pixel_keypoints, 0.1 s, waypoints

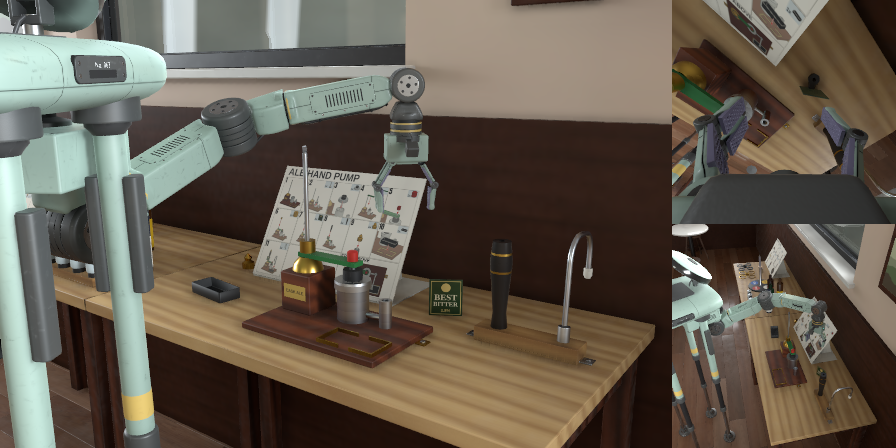R 144 -40 1423, 1 97 24, 100 -3 6, 94. Base. Camera 522, -2 -97 -23

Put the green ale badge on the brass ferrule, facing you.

R605440464575516493631515485 B500500500
